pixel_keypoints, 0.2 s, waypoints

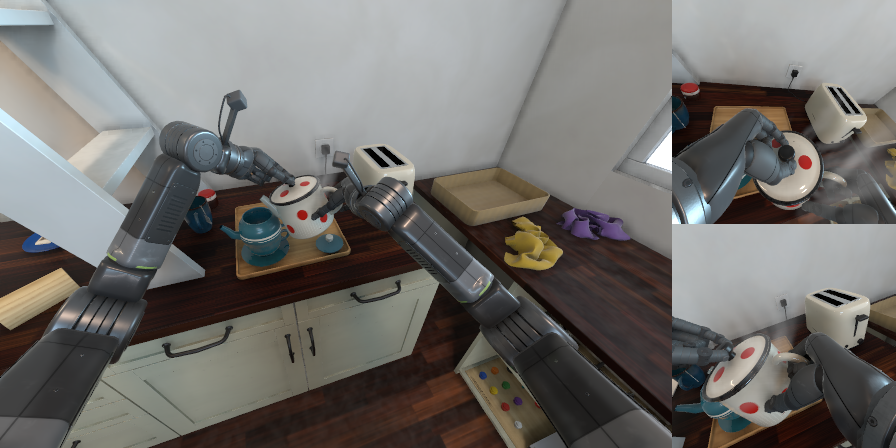R -30 -49 619, -71 32 63, 33 -64 69, 21, tips 15 2 126, 21 42 62, 6 33 89, -12 65 121, -34 78 112. L -114 -110 598, 75 39 53, 33 47 -82, 13, tips 15 -27 124, 15 -63 125, 6 -45 63, -10 -42 56, -22 -42 51. Base. Head 0 38. Camera 561, 0 -78 -62

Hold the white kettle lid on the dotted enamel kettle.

R520423476484465493488456476t502507501i500500496m500500500r501497500l500500500 L397391513448428508447425492t501489497i501510497m500501500r500500500l501501501 B500500500
